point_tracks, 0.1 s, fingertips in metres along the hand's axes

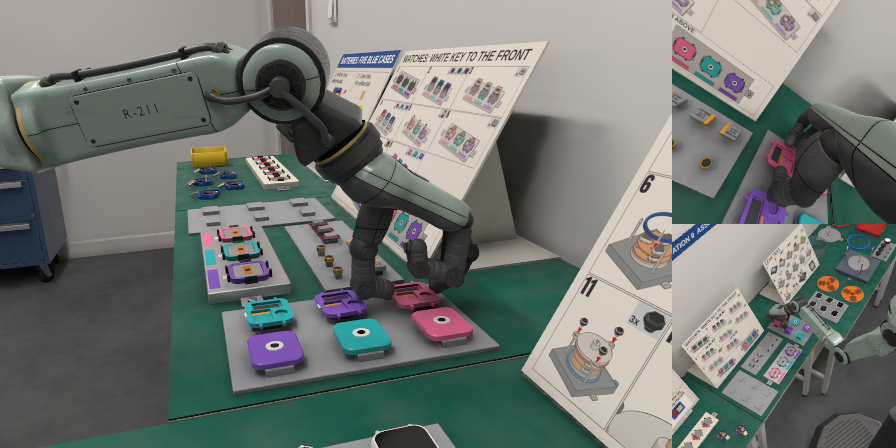R 81 77 573, 3 96 29, 98 -8 18, 22, tips 22 27 130, 23 84 131, 8 52 83, -13 49 74. Camera 1050, -3 -96 -28
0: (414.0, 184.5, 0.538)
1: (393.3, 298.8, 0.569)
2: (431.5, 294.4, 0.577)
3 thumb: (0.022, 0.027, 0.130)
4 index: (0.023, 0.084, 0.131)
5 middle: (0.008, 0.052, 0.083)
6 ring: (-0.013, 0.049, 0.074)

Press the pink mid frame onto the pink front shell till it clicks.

0: (412.4, 177.4, 0.538)
1: (398.8, 291.4, 0.570)
2: (423.3, 288.7, 0.575)
3 thumb: (0.023, 0.044, 0.123)
4 index: (0.025, 0.070, 0.125)
5 middle: (0.008, 0.052, 0.079)
6 ring: (-0.013, 0.050, 0.071)
